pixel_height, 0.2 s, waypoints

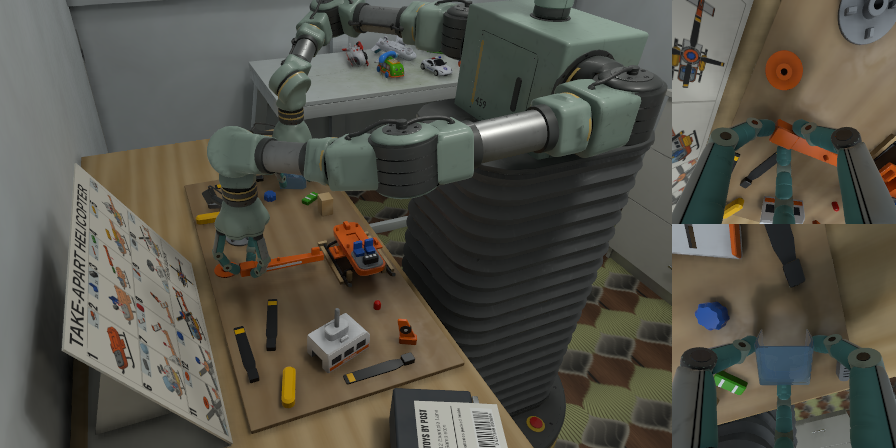R -96 655 1116, 0 100 0, 53 0 85, 64, tips 0 -40 146, 35 21 147, -34 20 147. L -156 626 735, -1 100 0, 19 0 98, 25, tips 0 20 147, 17 -10 146, -18 -11 147. Base. Camera 686, 1 58 81, 100 -2 0

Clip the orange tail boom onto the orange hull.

R292174032500500500485t500506499i493496498m507496499 L262243094500472499485t500495498i494503498m507505497 B500500500
